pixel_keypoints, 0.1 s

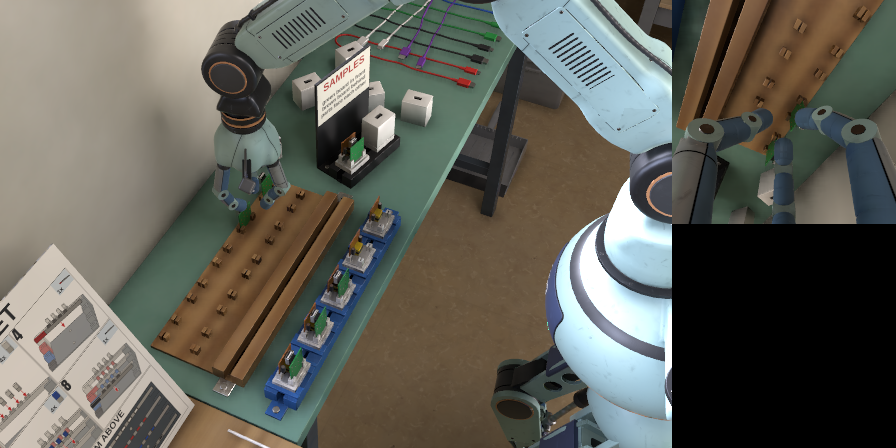R -122 -41 1268, 1 66 76, -90 -32 29, 24, tips 0 -20 147, 18 10 147, -18 10 147. Base. Camera 1031, 0 -65 -76

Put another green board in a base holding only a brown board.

R401371520422465519394449519t500499500i499500500m501500500
